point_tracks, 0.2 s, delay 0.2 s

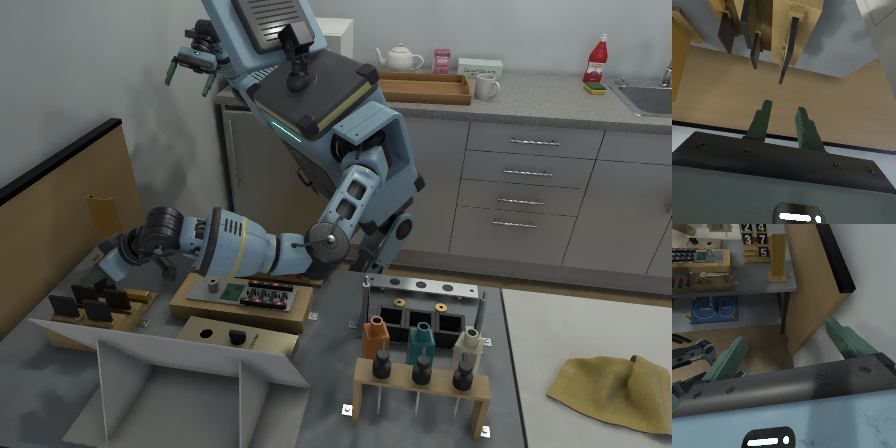R -468 -430 1519, -28 93 -25, -96 -29 -1, 110. L -483 100 967, -81 41 41, -17 51 -84, 34. Base. Camera 816, 1 -84 -55
0: (198.7, 53.4, 1.549)
1: (205.5, 91.7, 1.520)
2: (165.5, 79.6, 1.518)
10: (131.0, 249.9, 0.918)
11: (84.3, 281.7, 0.944)
12: (100.2, 265.5, 0.990)
base: (0.000, 0.000, 0.000)

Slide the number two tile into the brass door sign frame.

0: (198.8, 53.3, 1.549)
1: (205.5, 91.7, 1.520)
2: (165.6, 79.6, 1.518)
10: (126.5, 260.8, 0.934)
11: (82.4, 291.7, 0.965)
12: (98.1, 274.8, 1.009)
